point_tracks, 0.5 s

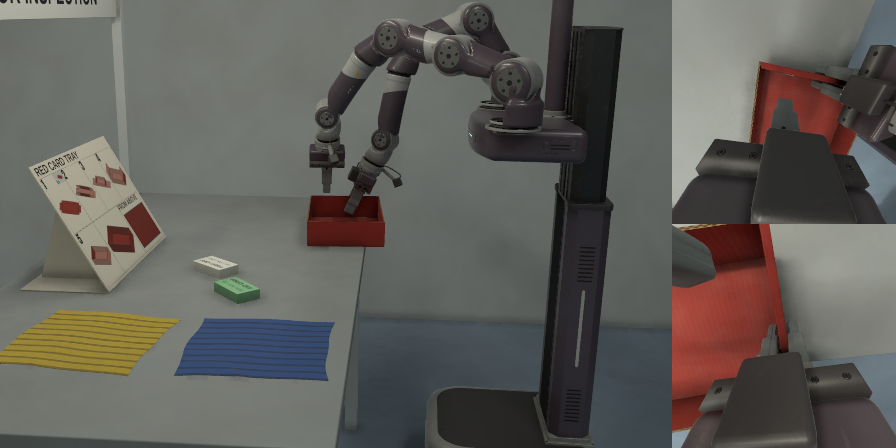R 39 -47 2285, -43 84 34, -1 -38 93, 16. L -26 -103 2212, -2 84 54, 100 1 2, 0. Base. Camera 580, 1 -97 -26
0: (367.5, 170.6, 2.244)
1: (348.9, 208.8, 2.268)
2: (348.6, 204.4, 2.301)
10: (326.2, 147.4, 2.147)
11: (329.3, 186.0, 2.212)
12: (322.1, 185.9, 2.212)
base: (0.000, 0.000, 0.000)

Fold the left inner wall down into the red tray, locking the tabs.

0: (367.8, 172.5, 2.244)
1: (349.2, 210.1, 2.273)
2: (349.0, 206.1, 2.300)
10: (322.7, 145.6, 2.190)
11: (325.6, 183.2, 2.257)
12: (318.5, 183.1, 2.256)
